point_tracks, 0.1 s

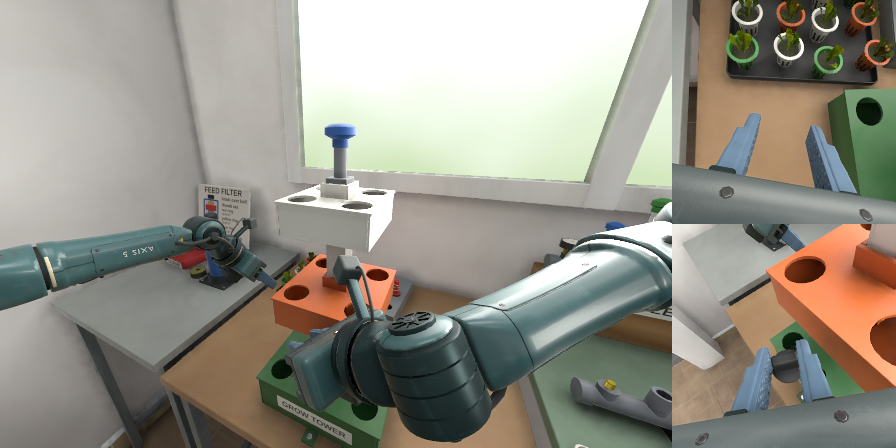R -41 169 333, -52 32 80, 78 -22 59, 25. L -183 144 608, 37 61 70, 78 22 -59, 46. Base. Head 0 20. Camera 501, 0 -94 -34
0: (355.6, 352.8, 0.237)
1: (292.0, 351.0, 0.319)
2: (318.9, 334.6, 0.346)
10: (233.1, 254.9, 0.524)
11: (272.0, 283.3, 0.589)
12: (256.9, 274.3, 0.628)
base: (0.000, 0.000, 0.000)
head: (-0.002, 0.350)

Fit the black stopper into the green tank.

0: (343.3, 372.4, 0.256)
1: (303.1, 354.8, 0.355)
2: (315.3, 349.2, 0.364)
10: (233.1, 254.8, 0.524)
11: (272.1, 283.2, 0.589)
12: (257.0, 274.2, 0.628)
head: (-0.001, 0.352)
